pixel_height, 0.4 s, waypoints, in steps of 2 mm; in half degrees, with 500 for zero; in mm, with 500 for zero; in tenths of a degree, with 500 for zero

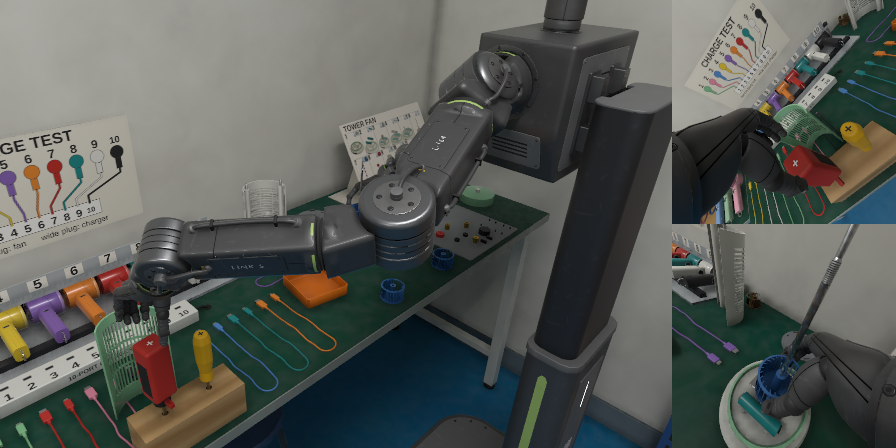R 86 690 1353, -21 91 -35, -84 2 54, 55, tips 12 5 104, 21 72 105, 5 73 105, -8 36 47, -18 35 43. L -271 529 630, -6 100 -7, 67 -1 -75, 61, tips 13 -3 104, 18 -76 105, 4 -76 106, -10 -76 102, -23 -75 92. Base. Camera 1582, 1 48 88, 100 -2 0

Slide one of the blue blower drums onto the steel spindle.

R359209446500500500519t500491500i500511500m500510500r500498504l500499502 L151325526t501500500i501500500m500499500r500500500l500498499 B500500500
